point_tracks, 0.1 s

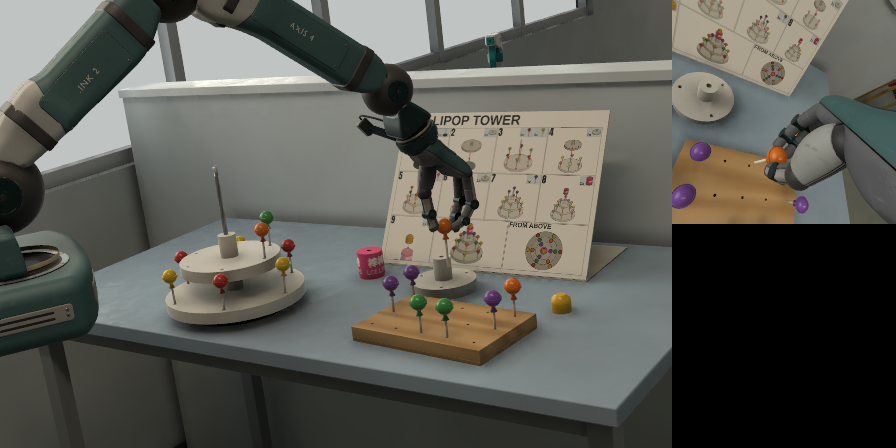R 167 -3 1600, -2 98 19, 91 -6 41, 18, tips 15 31 124, 21 64 125, 4 62 125. Base. Camera 598, -13 -96 -26
0: (445.8, 144.5, 1.577)
1: (432.1, 222.0, 1.592)
2: (453.1, 220.6, 1.608)
3: (0.015, 0.031, 0.124)
4: (0.021, 0.064, 0.125)
5: (0.004, 0.062, 0.125)
base: (0.000, 0.000, 0.000)

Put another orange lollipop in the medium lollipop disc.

0: (411.9, 128.2, 1.609)
1: (403.5, 204.4, 1.624)
2: (415.4, 203.5, 1.635)
3: (0.015, 0.038, 0.122)
4: (0.021, 0.060, 0.124)
5: (0.005, 0.059, 0.124)
